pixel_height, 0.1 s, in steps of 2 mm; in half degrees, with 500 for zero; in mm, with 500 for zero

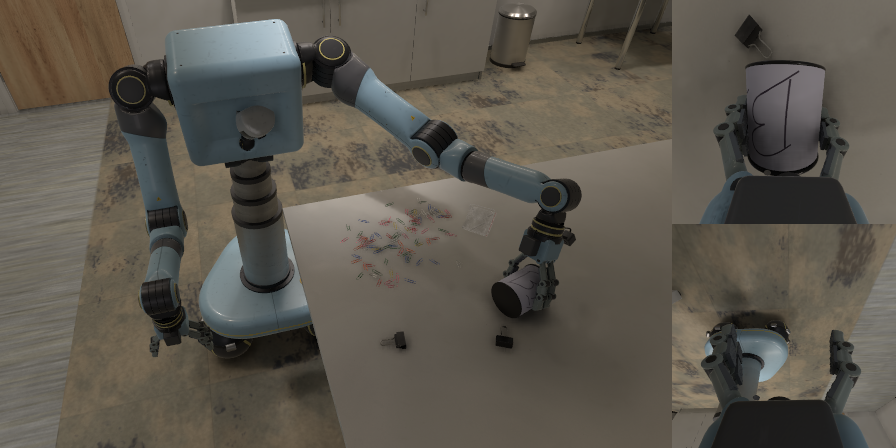R -388 1030 694, -3 99 12, -97 0 -25, 104. L 387 857 702, -21 90 -37, -49 23 84, 79. Camera 1614, -1 67 74, 100 2 0

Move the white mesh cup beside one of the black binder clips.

R182347292 L522293380500500500488
